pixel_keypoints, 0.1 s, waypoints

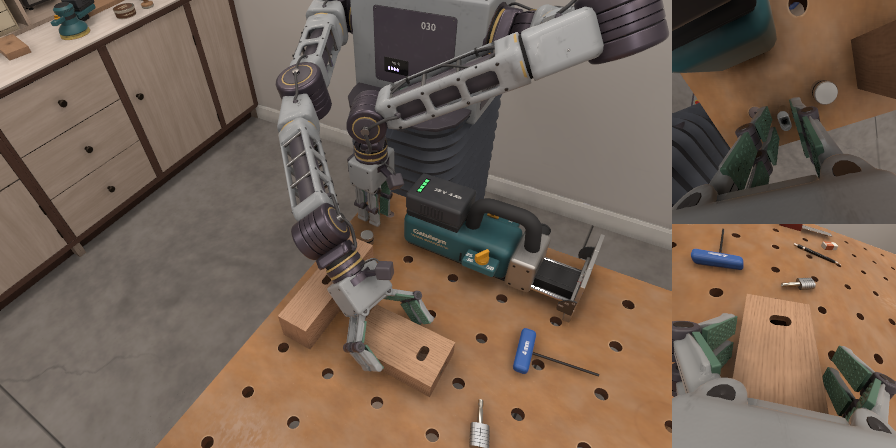R 107 202 788, 57 82 1, -73 51 -46, 112. L 81 -30 1012, 10 70 71, -61 60 -51, 27. Camera 741, -9 -70 -71

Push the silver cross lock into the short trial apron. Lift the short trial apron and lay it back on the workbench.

R522590500580654489543705512 L535412500535483507539474494
